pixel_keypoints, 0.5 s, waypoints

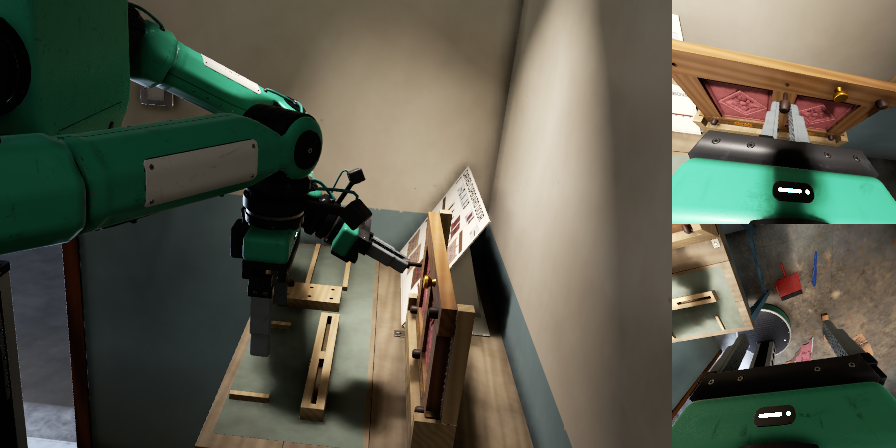R -76 108 776, -8 93 36, -8 35 -93, 110. L 110 66 1163, 86 50 10, -9 34 -94, 15. Base. Camera 1519, 7 -93 -35

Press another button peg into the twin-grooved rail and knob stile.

R438494500 L505507498565559504565553492 B500500500
